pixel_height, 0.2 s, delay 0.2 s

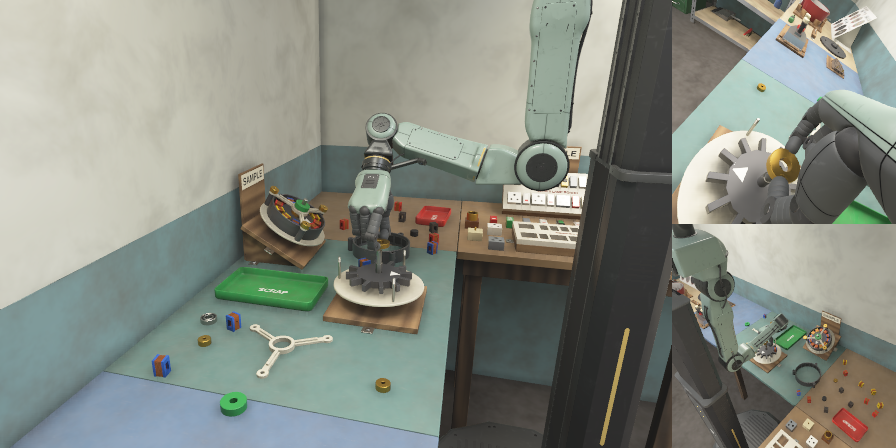R 90 371 943, 6 100 -3, -37 0 -93, 19, tips 23 29 129, 23 81 131, 8 54 76, -14 52 67. Base. Camera 512, 0 32 95, 100 0 0

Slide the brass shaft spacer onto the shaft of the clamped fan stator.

R377252128501500501485t501509496i502491496m500500500r500500500
